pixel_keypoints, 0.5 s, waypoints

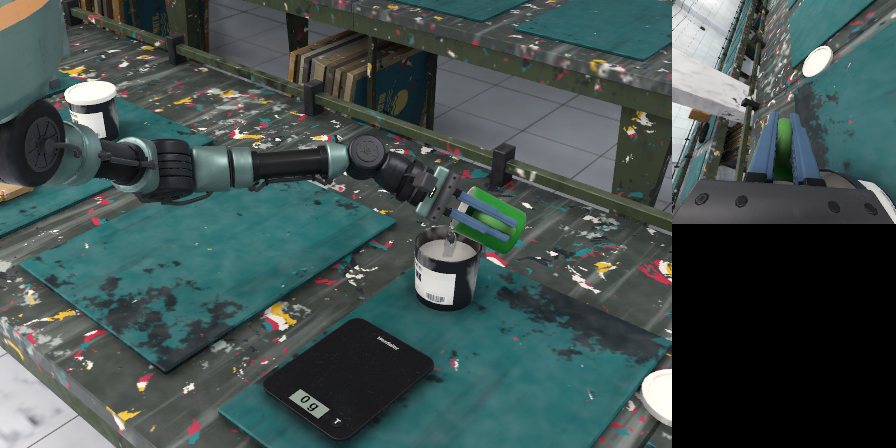R 260 7 1209, 89 45 3, -45 89 8, 14. Camera 1651, -1 -84 -54

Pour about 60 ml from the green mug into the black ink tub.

R597454500668497500662514499
